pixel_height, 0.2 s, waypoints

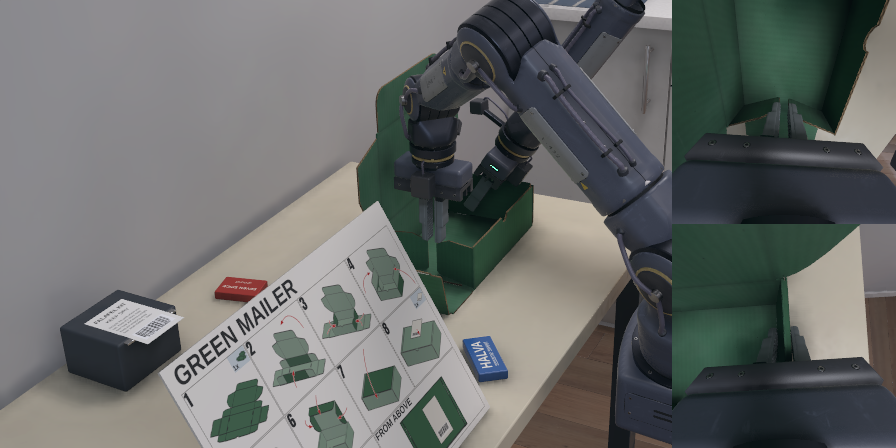R 190 797 1712, -47 85 26, 49 0 87, 19. L 105 761 1523, -1 100 2, 86 2 -51, 11. Base. Camera 832, -3 44 90, 100 6 0

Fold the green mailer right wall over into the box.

R475198033501501499490 L433237063499500500503 B500500500
